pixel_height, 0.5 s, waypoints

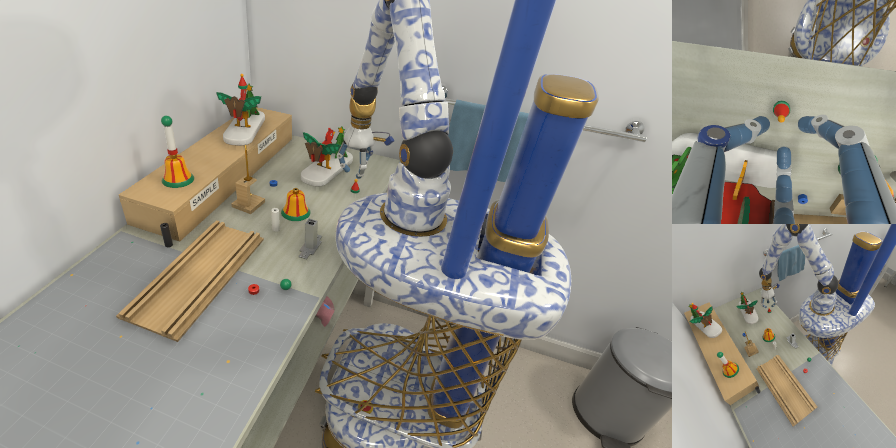R 101 684 1176, 0 100 0, -70 0 -71, 38, tips 0 -27 147, 23 13 147, -24 14 146. Base. Camera 766, 3 61 79, 100 -6 0

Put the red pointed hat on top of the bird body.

R354175056500499500485t500510500i493496500m506497500 B500500500
